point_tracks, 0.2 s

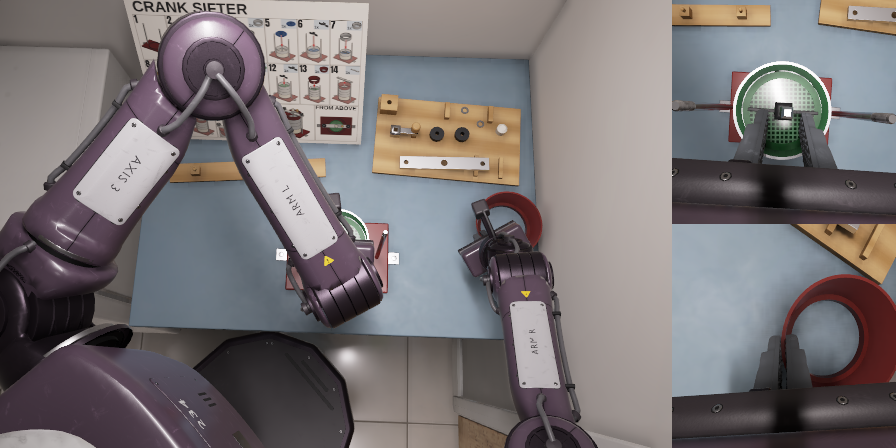R 280 27 1088, 3 -17 98, 86 -49 -12, 4. L 2 31 934, 3 -18 98, 100 5 -2, 29. Base. Camera 1109, 0 -24 -97
0: (496.2, 250.8, 0.970)
1: (475.2, 240.0, 1.090)
2: (486.4, 233.9, 1.087)
10: (334.2, 259.5, 0.816)
11: (351.3, 242.7, 0.934)
12: (321.4, 241.1, 0.935)
base: (0.000, 0.000, 0.000)

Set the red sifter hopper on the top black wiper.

0: (496.5, 251.2, 0.970)
1: (476.3, 239.8, 1.089)
2: (485.8, 234.6, 1.086)
10: (331.6, 241.6, 0.791)
11: (351.7, 227.1, 0.908)
12: (321.2, 223.1, 0.910)
